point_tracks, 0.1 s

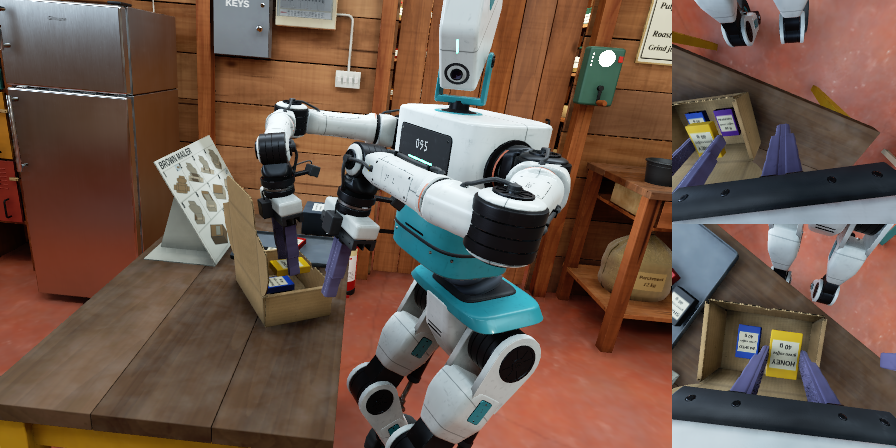R -104 86 1026, 7 91 41, 44 34 -83, 51. L -12 125 893, -25 90 36, 43 43 -79, 0. Base. Camera 541, 8 -94 -34
0: (281.1, 212.2, 0.977)
1: (281.9, 255.9, 1.055)
2: (293.6, 269.1, 0.997)
10: (344.9, 232.3, 0.850)
11: (331.1, 291.2, 0.885)
12: (326.7, 285.5, 0.901)
base: (0.000, 0.000, 0.000)

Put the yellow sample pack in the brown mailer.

0: (280.9, 213.4, 0.979)
1: (282.6, 257.8, 1.053)
2: (292.6, 269.2, 1.003)
10: (345.0, 232.4, 0.849)
11: (331.3, 291.4, 0.884)
12: (326.8, 285.7, 0.900)
